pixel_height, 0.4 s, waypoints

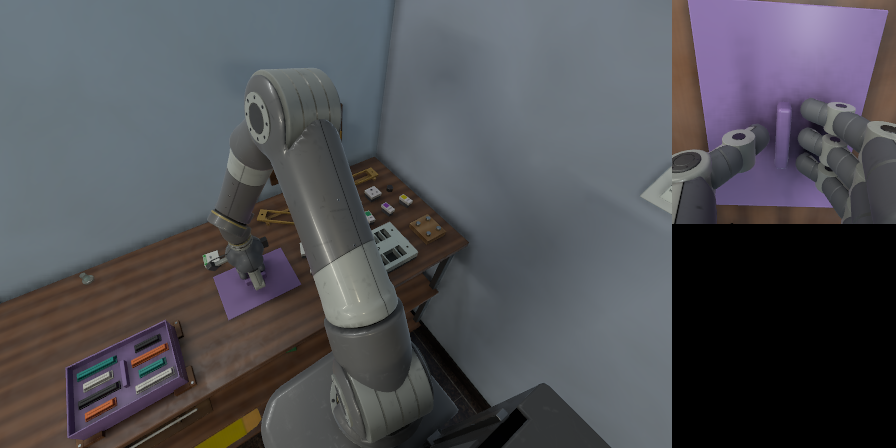R -248 810 476, -1 100 1, -50 -2 86, 27, tips 0 -26 176, 30 24 178, 0 24 178, -30 24 178. Base. Camera 843, 0 76 65, 100 0 0

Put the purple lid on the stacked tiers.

R254275033500500500490t500505500i500493500m500495500r500495500 B500500500
